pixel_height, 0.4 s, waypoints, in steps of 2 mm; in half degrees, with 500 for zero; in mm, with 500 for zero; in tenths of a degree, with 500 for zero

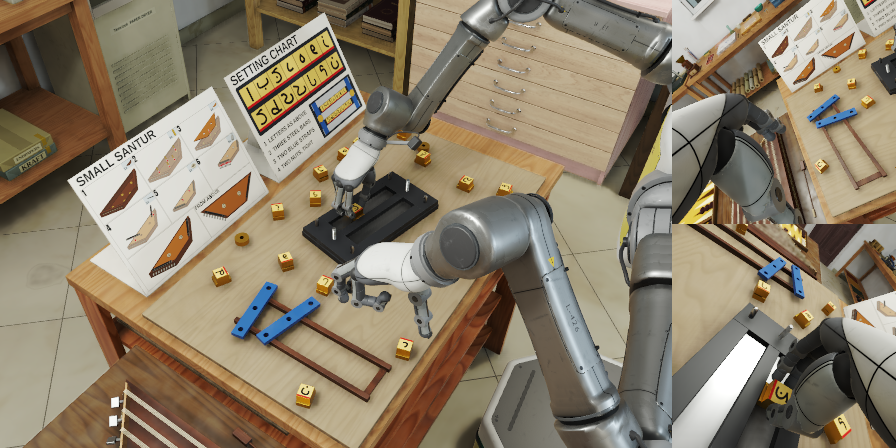R 39 967 1049, 0 100 0, -72 0 -69, 24, tips 15 30 134, 26 70 135, 7 70 135, -11 47 60. L 66 690 546, 0 100 0, 86 0 -50, 104, tips 9 10 133, 26 -112 135, 6 -113 135, -11 -43 72. Base. Camera 1843, 0 70 72, 100 0 0

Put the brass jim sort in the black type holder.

R355198451499500500504t500498500i500502500m500502500r500500500 L386306577t500500500i500500500r500500500 B500500500
